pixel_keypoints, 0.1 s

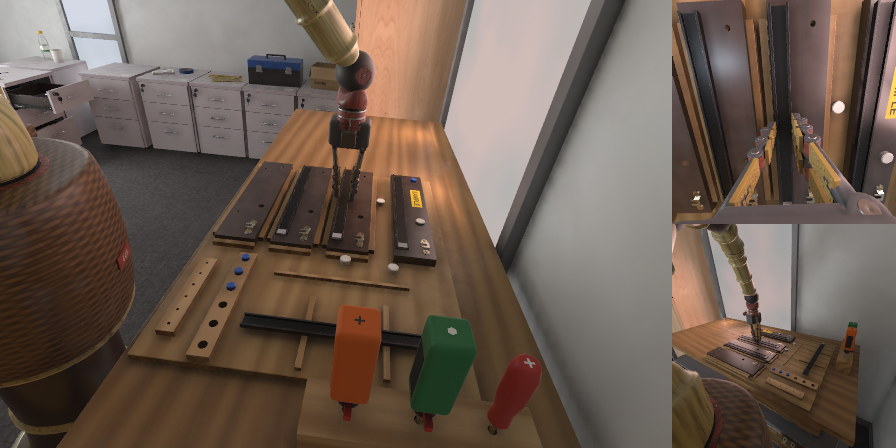R 22 -86 899, -6 83 56, 99 11 -5, 25. Base. Camera 487, 6 -83 -55

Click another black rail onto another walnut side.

R512380502501448501515450502
